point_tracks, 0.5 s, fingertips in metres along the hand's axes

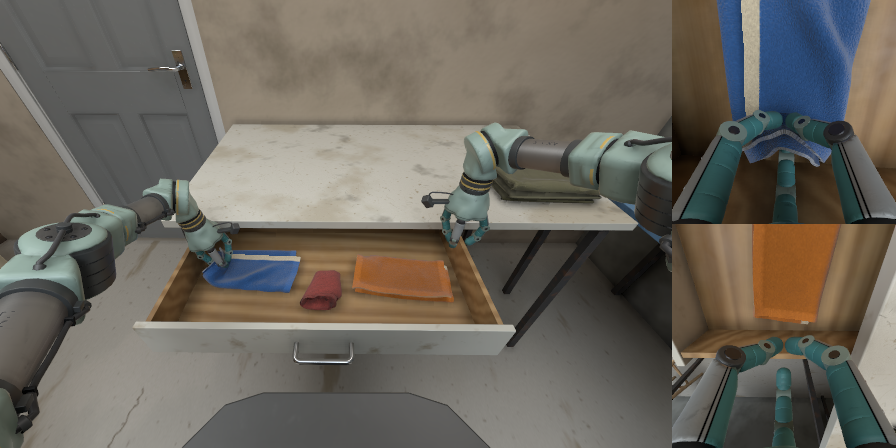R 287 39 693, 0 77 64, 50 -56 66, 21, tips 0 -10 147, 9 5 147, -31 18 147. L -319 105 807, 20 70 69, 50 53 -68, 10, tips 0 11 147, 10 -5 147, -16 -5 149. Base. Head 0 40. Camera 1296, 0 -76 -65
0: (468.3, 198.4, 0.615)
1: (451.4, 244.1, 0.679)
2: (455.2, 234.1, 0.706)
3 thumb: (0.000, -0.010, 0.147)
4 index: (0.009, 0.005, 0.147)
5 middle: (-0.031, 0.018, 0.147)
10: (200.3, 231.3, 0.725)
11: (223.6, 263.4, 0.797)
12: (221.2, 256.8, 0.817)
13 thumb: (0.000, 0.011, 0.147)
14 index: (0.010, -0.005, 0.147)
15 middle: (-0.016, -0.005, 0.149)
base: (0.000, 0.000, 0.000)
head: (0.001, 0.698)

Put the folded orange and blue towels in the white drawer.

0: (468.3, 198.4, 0.615)
1: (451.5, 244.1, 0.679)
2: (455.2, 234.1, 0.706)
10: (202.4, 233.5, 0.729)
11: (224.9, 264.1, 0.805)
12: (223.3, 259.7, 0.819)
13 thumb: (0.000, 0.010, 0.147)
14 index: (0.009, -0.005, 0.147)
15 middle: (-0.001, -0.001, 0.142)
head: (0.004, 0.699)
